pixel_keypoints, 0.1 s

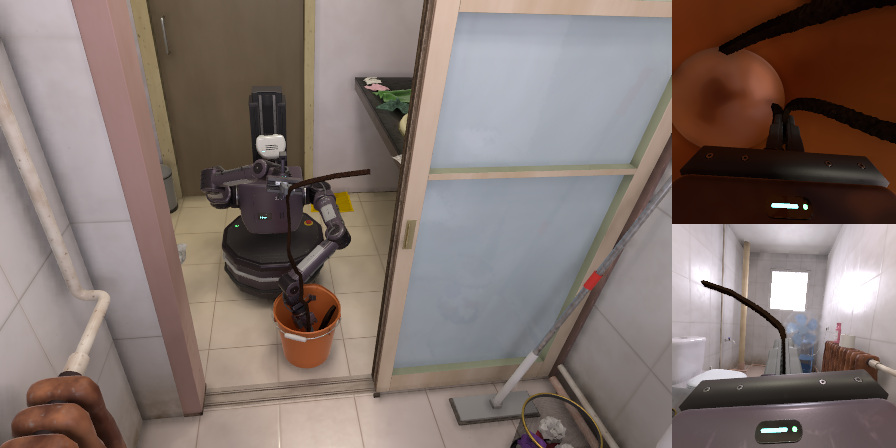R -140 -97 1273, 24 27 -93, -96 -7 -27, 4. L -98 486 1850, 39 88 26, 64 -6 -76, 4. Camera 1556, 4 -83 -56

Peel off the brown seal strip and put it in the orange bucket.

R447439500454450499449449501 L466639505478673509477672504
